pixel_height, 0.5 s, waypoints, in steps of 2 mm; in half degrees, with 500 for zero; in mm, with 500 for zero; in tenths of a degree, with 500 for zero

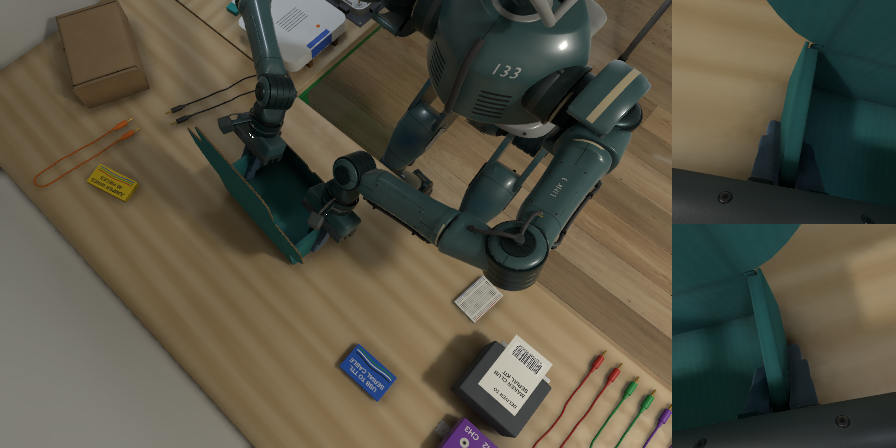R -214 922 494, -40 85 -34, -64 0 77, 10. L -65 922 325, -40 85 -34, -66 0 75, 9. Base. Camera 1725, -2 93 37, 100 2 0

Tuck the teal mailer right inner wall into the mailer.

R246171399499500501498 L312243400499501501493 B529457607
